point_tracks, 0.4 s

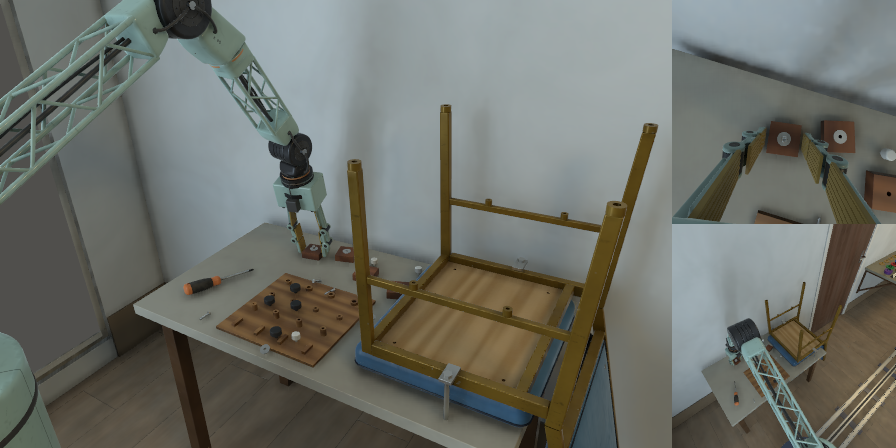R -68 63 1615, 15 78 61, 91 13 -39, 67. Base. Camera 803, -6 -89 -44
0: (304.6, 212.4, 1.542)
1: (298.9, 242.4, 1.632)
2: (325.3, 246.6, 1.598)
base: (0.000, 0.000, 0.000)

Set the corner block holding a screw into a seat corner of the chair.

0: (304.8, 212.5, 1.541)
1: (301.8, 242.7, 1.628)
2: (322.3, 246.3, 1.602)
